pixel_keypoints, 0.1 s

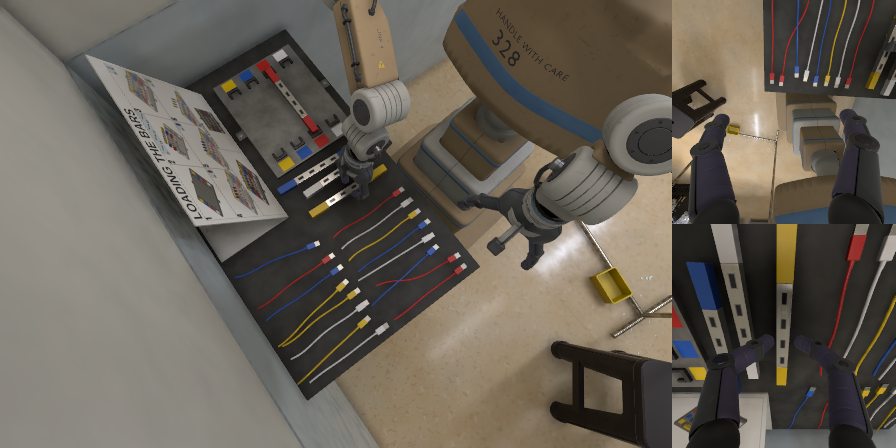R 34 -92 866, -8 30 95, 56 80 -21, 23, tips 0 -20 146, 0 20 147. L 277 15 627, 0 25 97, -66 -72 18, 126, tips 0 75 146, 0 -74 147. Base. Camera 860, 0 -25 -97

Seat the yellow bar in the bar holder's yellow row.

R518409507508434506517451507t500500500i500499500 L693484500627467500689558500 B500500500
